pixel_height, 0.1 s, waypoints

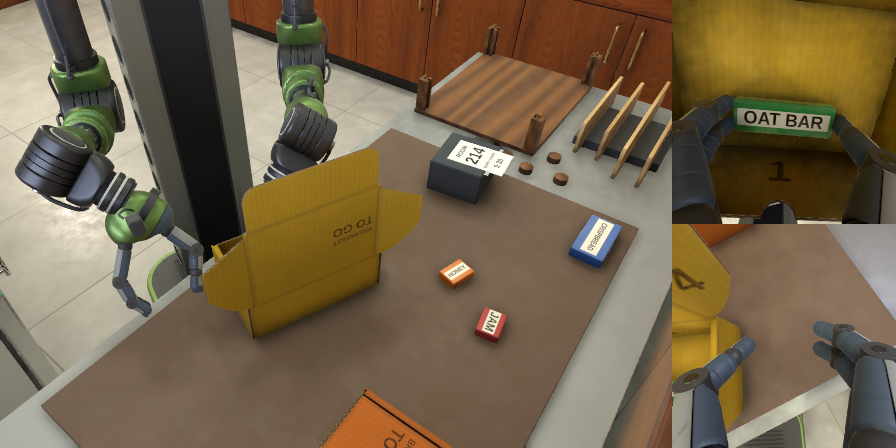R -242 602 494, 31 80 -51, -87 4 -48, 59, tips 0 -39 145, 12 37 147, -12 37 147. L -85 698 650, 10 98 -18, -87 0 -49, 97, tips 0 57 145, 12 -57 147, -12 -57 147. Base. Camera 733, 0 68 73, 100 0 0

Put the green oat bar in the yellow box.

R168292132500500500501t500499500i500501500m500501500 L288259033499500499514t500510500i500492500m500491500 B500500500
